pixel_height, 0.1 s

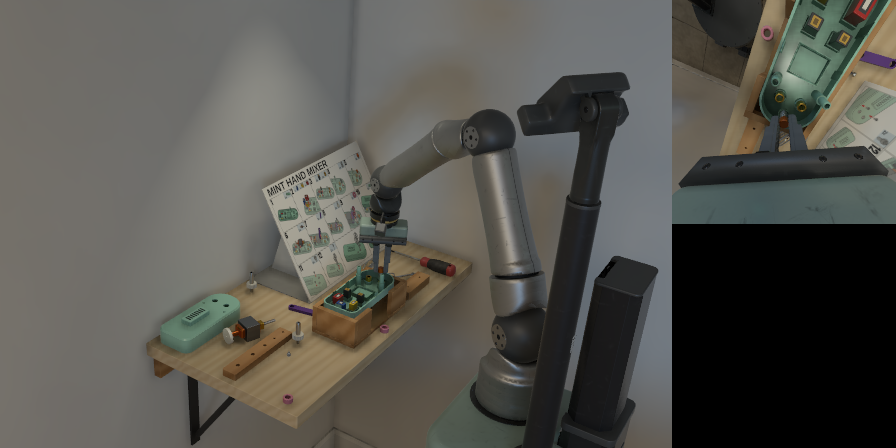R 147 979 1748, 0 100 1, -100 0 7, 12. Base. Camera 1080, 2 44 90, 100 -4 0

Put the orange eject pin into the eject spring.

R380266101499500500515 B500500500
